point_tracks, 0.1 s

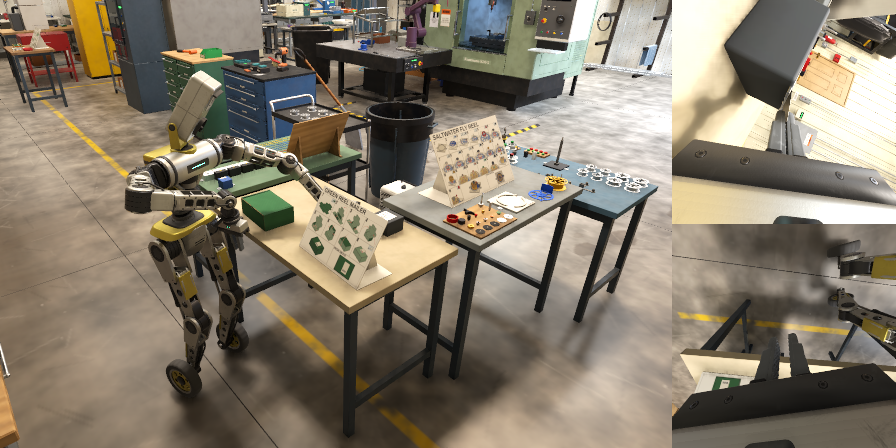R -368 86 1771, 10 82 56, -86 -21 46, 14. L 173 -29 2202, 97 24 -9, 20 -93 -32, 0. Base. Camera 1120, 0 -88 -48
0: (230.7, 219.5, 1.703)
1: (241.3, 246.6, 1.763)
2: (234.5, 244.5, 1.779)
10: (347.1, 210.8, 2.213)
11: (372.3, 214.9, 2.199)
12: (371.3, 218.9, 2.206)
base: (0.000, 0.000, 0.000)

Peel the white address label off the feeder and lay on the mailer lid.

10: (345.7, 208.1, 2.205)
11: (370.9, 212.2, 2.191)
12: (369.9, 216.3, 2.197)
